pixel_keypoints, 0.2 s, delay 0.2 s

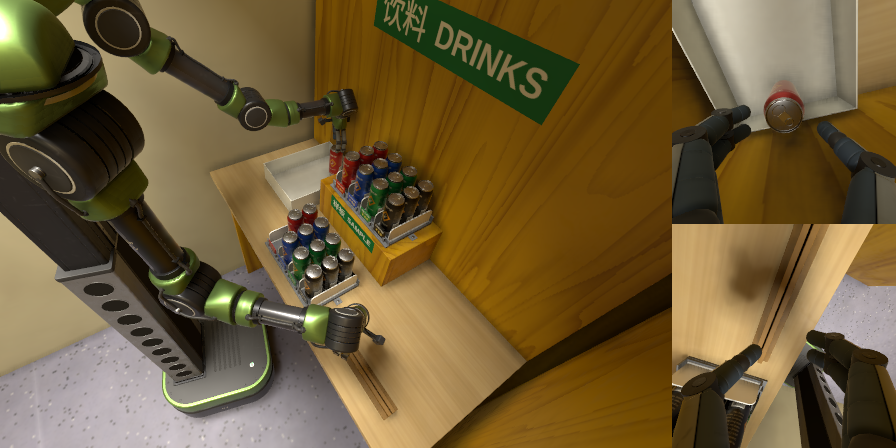R 35 316 887, -7 64 76, -48 65 -59, 49, tips 0 -33 145, 12 32 146, -12 33 146. L 6 -341 1370, -7 64 77, -22 -76 61, 73, tips 0 46 145, 12 -44 146, -12 -44 146. Base. Camera 1010, 6 -64 -77

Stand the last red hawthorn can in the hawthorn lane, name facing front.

R517644500518654503505690497t500500500i500500500m500500500 L501351519498378514502396521t500493500i500507500m500507500 B500500500
